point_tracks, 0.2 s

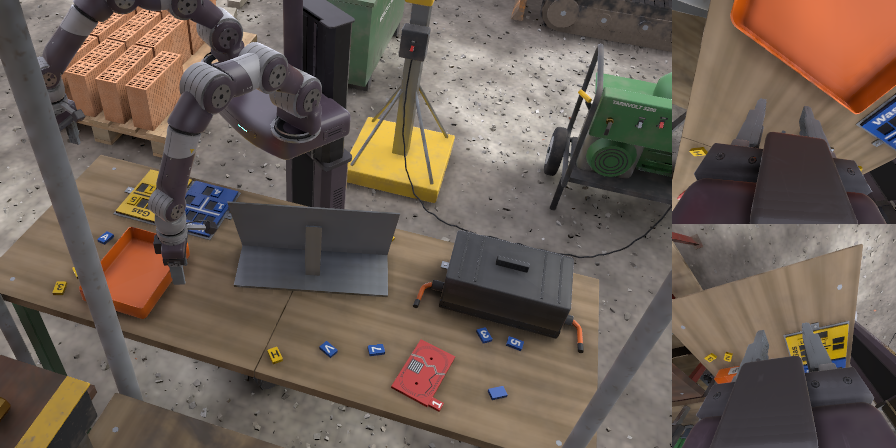R -731 -213 1726, -4 72 70, 36 -64 68, 50. L -384 115 1560, -5 71 71, -9 -71 70, 50. Base. Camera 1270, 5 -72 -69
0: (54.7, 107.4, 1.642)
1: (58.0, 151.8, 1.702)
2: (74.6, 137.6, 1.749)
10: (172.5, 235.8, 1.475)
11: (180.1, 259.0, 1.584)
12: (177.7, 280.6, 1.535)
base: (0.000, 0.000, 0.000)

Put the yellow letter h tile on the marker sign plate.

0: (54.8, 107.4, 1.642)
1: (58.1, 151.8, 1.702)
2: (74.7, 137.6, 1.749)
10: (189.7, 253.2, 1.446)
11: (195.3, 276.1, 1.555)
12: (195.5, 298.3, 1.506)
